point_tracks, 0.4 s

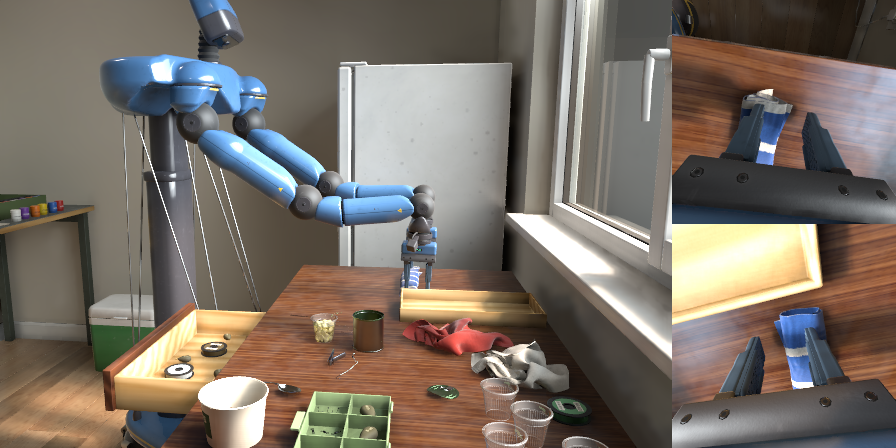R 229 172 1556, -2 98 18, -98 -5 18, 47. L 273 132 1796, -2 98 17, 98 5 -17, 44. Base. Camera 1215, 0 -99 -17
0: (418.2, 242.5, 1.535)
1: (428.2, 285.0, 1.551)
2: (404.2, 283.2, 1.562)
10: (420.8, 227.2, 1.775)
11: (429.0, 264.2, 1.790)
12: (409.0, 262.8, 1.801)
base: (0.000, 0.000, 0.000)

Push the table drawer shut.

0: (406.8, 227.6, 1.533)
1: (423.1, 268.3, 1.545)
2: (401.4, 270.4, 1.557)
10: (410.6, 213.4, 1.775)
11: (425.1, 248.6, 1.785)
12: (405.3, 250.7, 1.798)
